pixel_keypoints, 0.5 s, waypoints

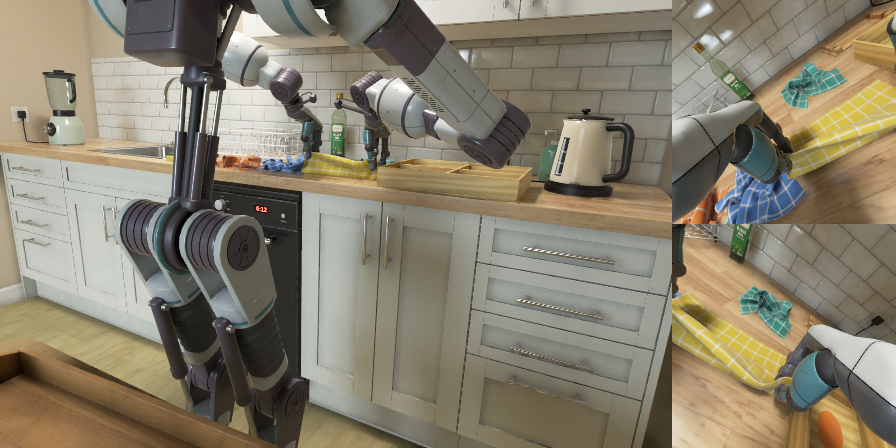R 126 -191 1397, -2 97 25, 48 -21 85, 0, tips 22 42 153, 30 59 154, 5 57 152. L -90 -244 1510, -4 96 26, -47 21 -86, 0, tips 22 -48 152, 33 -67 154, 6 -63 153. Base. Camera 1128, 3 -97 -25

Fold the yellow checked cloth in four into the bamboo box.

R540356504538414504540413504t503526491i499483492m501495498 L476349510474401511477401511t502476490i497518492m500505497 B500500500
